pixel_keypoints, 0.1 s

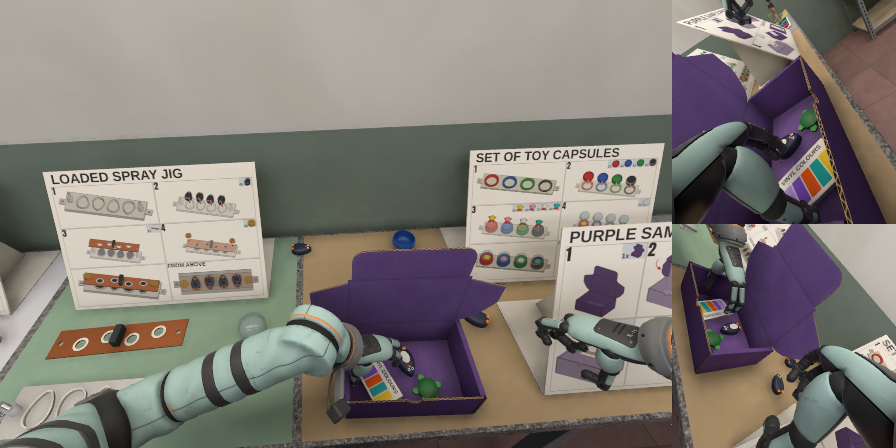R 324 193 454, 0 72 69, -55 -58 60, 28, tips 13 11 91, 13 67 92, 5 37 62. L 66 255 553, 4 73 68, -90 32 -30, 65, tips 13 -1 105, 18 -79 105, 3 -78 105. Base. Camera 1407, -2 -74 -67

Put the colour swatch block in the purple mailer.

R775635500739720503709682497t499500500i500500500m500500500 L522665505498733503543698504t500501500i500500500m500500500 B500500500
